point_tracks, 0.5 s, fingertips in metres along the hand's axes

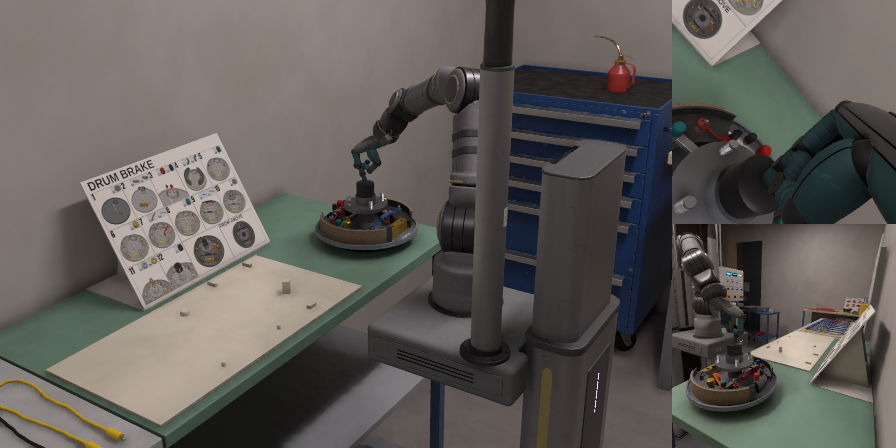R 71 -115 2003, 4 92 38, -84 -18 51, 0, tips 18 37 68, 14 40 105, 5 37 63. Base. Camera 1689, -3 -92 -38
0: (362.8, 128.5, 1.957)
1: (367.6, 176.6, 1.998)
2: (360.5, 175.4, 2.008)
3 thumb: (0.018, 0.037, 0.068)
4 index: (0.014, 0.040, 0.105)
5 middle: (0.005, 0.037, 0.063)
base: (0.000, 0.000, 0.000)

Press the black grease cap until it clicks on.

0: (364.5, 132.8, 1.961)
1: (369.2, 180.8, 2.002)
2: (362.1, 179.5, 2.012)
3 thumb: (0.019, 0.038, 0.068)
